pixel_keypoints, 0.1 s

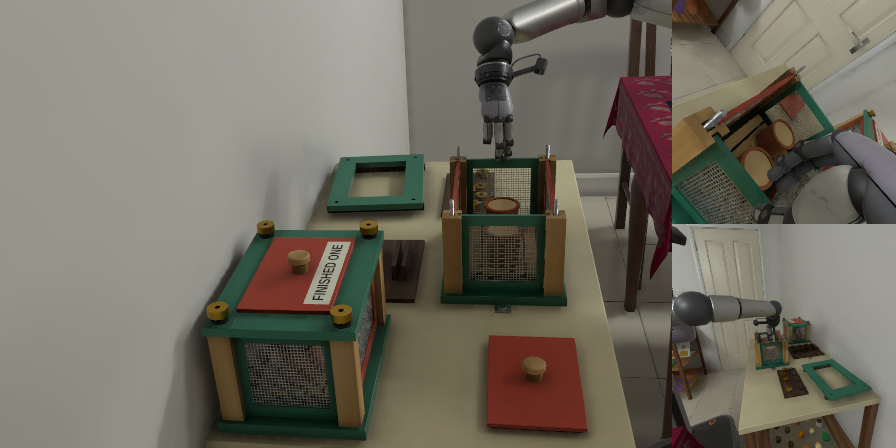R 284 -124 1338, 7 91 42, -14 42 -90, 20, tips 13 23 104, 20 56 105, 6 55 105, -8 34 55. Base. Camera 661, -9 -89 -44

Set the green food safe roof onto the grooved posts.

R654271509655366510652379507t500496500i500504501m499504500r500500501 B500500500
